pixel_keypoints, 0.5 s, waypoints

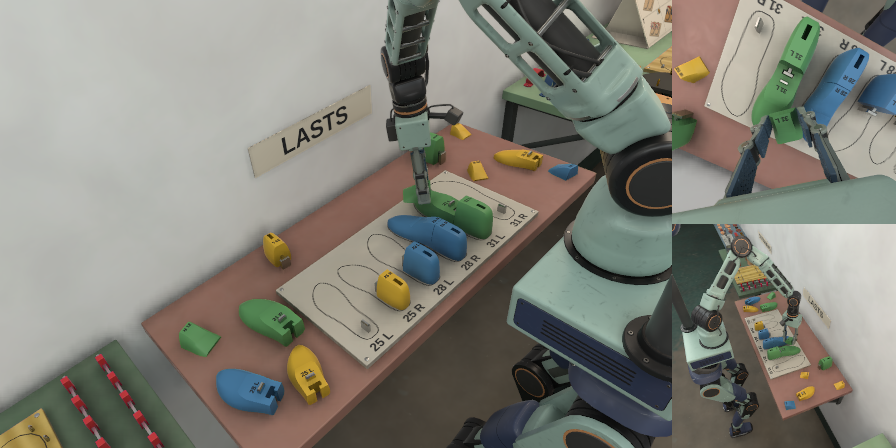R 185 -80 1061, 23 75 61, -10 65 -76, 46. Base. Camera 724, -10 -76 -64

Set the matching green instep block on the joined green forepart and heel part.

R604364483615433466602451488 B500500500
